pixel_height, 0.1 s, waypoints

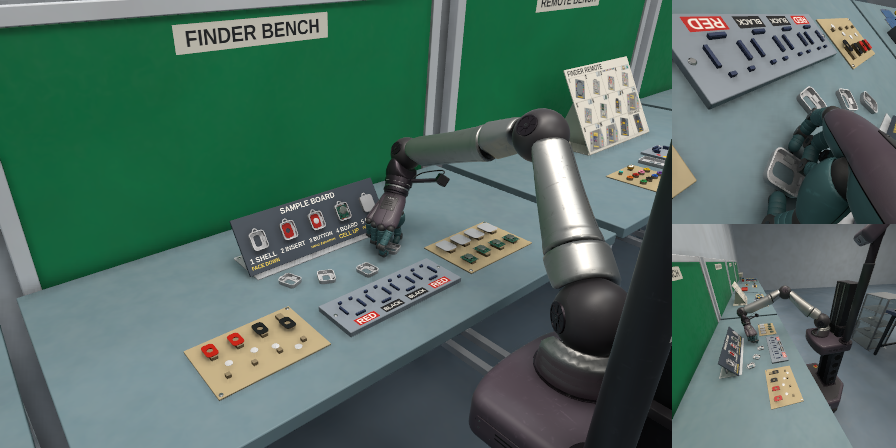R 120 629 1080, 0 100 0, -49 0 -87, 28, tips 16 17 107, 16 77 107, 6 44 74, -10 40 66, -21 39 60. Base. Camera 625, -1 46 89, 100 1 0

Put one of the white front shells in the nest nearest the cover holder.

R389249001499501499499t500500499i500500500m500500500r500500500l501500499 B500500500
